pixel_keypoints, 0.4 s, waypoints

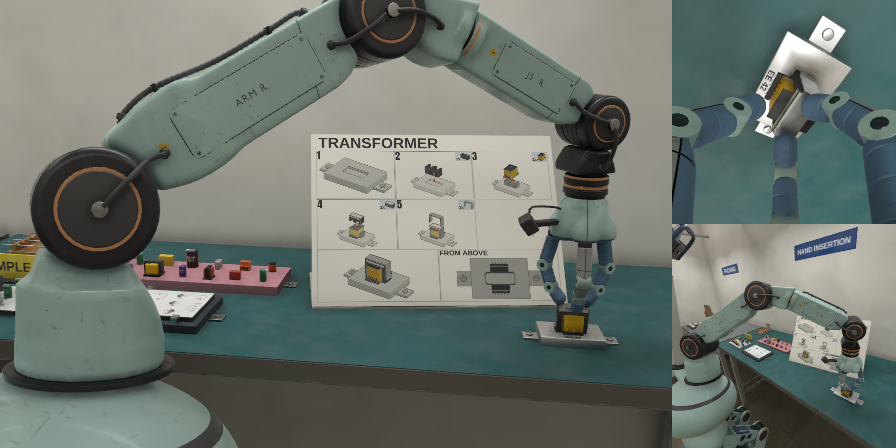R 341 105 1055, -1 97 24, 17 -24 96, 29, tips 0 -23 147, 18 12 148, -19 12 148. Base. Camera 412, 1 -97 -23

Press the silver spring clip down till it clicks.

R746442491743581469733553511t500480500i520511499m480511500 B500500500
